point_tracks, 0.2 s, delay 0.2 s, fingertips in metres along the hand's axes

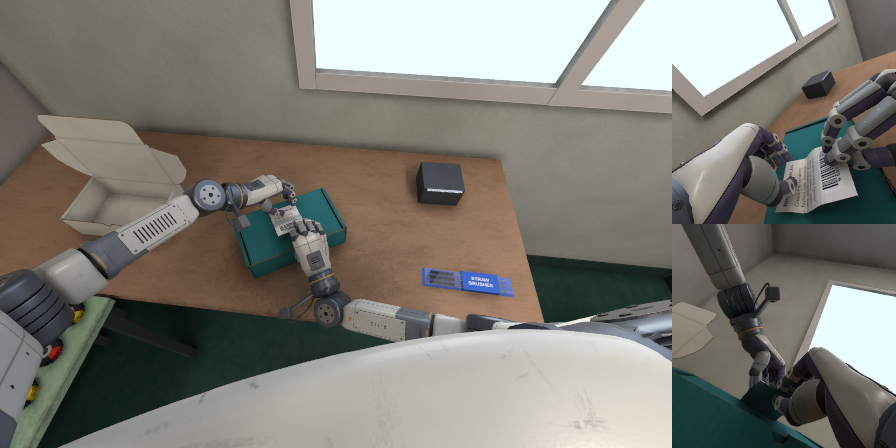R -108 7 715, -41 -58 70, -9 -74 -66, 0, tips 16 36 123, 21 46 124, 4 47 125, -13 47 122, -27 49 109. L -134 -46 770, 33 39 86, -67 74 -8, 23, tips 14 -28 124, 21 -65 125, 4 -66 125, -12 -66 121, -27 -68 109. Base. Head -14 57. Camera 720, 0 -54 -84
0: (308.3, 257.9, 0.631)
1: (292.5, 228.6, 0.722)
2: (291.0, 222.7, 0.708)
3 thumb: (0.016, 0.036, 0.123)
4 index: (0.021, 0.046, 0.124)
5 middle: (0.004, 0.047, 0.125)
6 ring: (-0.013, 0.047, 0.122)
7 little: (-0.027, 0.049, 0.109)
10: (260.4, 183.1, 0.666)
11: (279.5, 211.6, 0.768)
12: (290.4, 199.8, 0.772)
13 thumb: (0.014, -0.028, 0.124)
14 index: (0.021, -0.065, 0.125)
15 middle: (0.004, -0.066, 0.125)
16 ring: (-0.012, -0.066, 0.121)
17 little: (-0.027, -0.068, 0.109)
base: (0.000, 0.000, 0.000)
head: (-0.248, 0.999)

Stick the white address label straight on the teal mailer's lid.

0: (308.4, 257.4, 0.632)
1: (292.7, 228.4, 0.723)
2: (291.2, 222.4, 0.710)
3 thumb: (0.017, 0.046, 0.120)
4 index: (0.020, 0.039, 0.122)
5 middle: (0.005, 0.041, 0.122)
10: (261.5, 185.2, 0.673)
11: (280.9, 213.0, 0.775)
12: (291.3, 201.6, 0.778)
13 thumb: (0.016, -0.029, 0.124)
